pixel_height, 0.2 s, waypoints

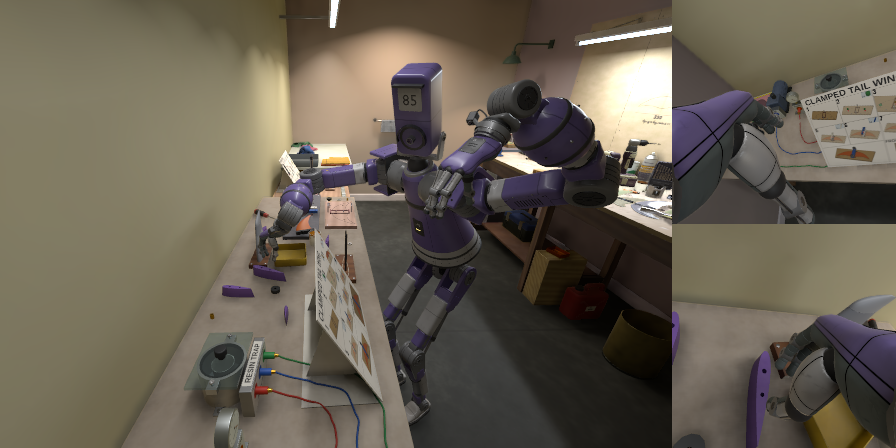R -250 597 1001, -3 100 -3, -77 -1 64, 35, tips 15 22 124, 24 72 125, 6 72 125, -10 40 66. L 238 224 584, 0 100 0, 88 0 48, 96, tips 15 12 123, 21 -106 124, 4 -106 125, -13 -107 122. Base. Camera 698, 0 42 91, 100 -1 0

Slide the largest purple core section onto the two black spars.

R269255101497520504501t500500500i500499500m500499500r500500499 L450204474500500500500 B500500500
